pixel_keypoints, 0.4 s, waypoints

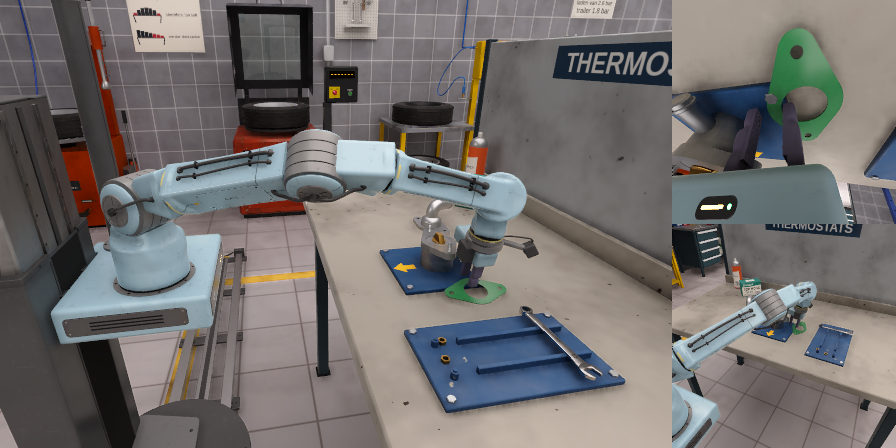R 279 114 802, -4 83 55, 16 55 -82, 26. Base. Camera 440, 0 -92 -39

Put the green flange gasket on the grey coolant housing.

R649510500631574493637589508 B500500500
